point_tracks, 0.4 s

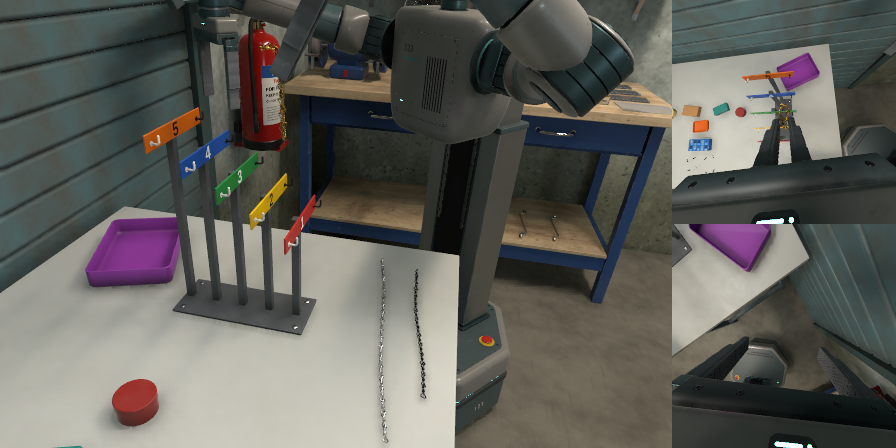R -257 -285 1074, -3 88 48, -58 -40 71, 128. L -71 -211 649, -48 78 41, 13 -40 91, 16. Camera 1303, 3 -88 -48
0: (214.9, 38.3, 1.017)
1: (233.7, 103.0, 1.022)
2: (206.7, 88.6, 1.127)
10: (324.0, -21.3, 0.599)
11: (285.4, 65.1, 0.665)
12: (279.2, 68.0, 0.633)

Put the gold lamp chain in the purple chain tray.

0: (214.4, 38.4, 1.019)
1: (233.3, 103.0, 1.024)
2: (206.4, 88.5, 1.129)
10: (285.5, -4.0, 0.693)
11: (256.8, 74.1, 0.748)
12: (252.5, 75.4, 0.718)
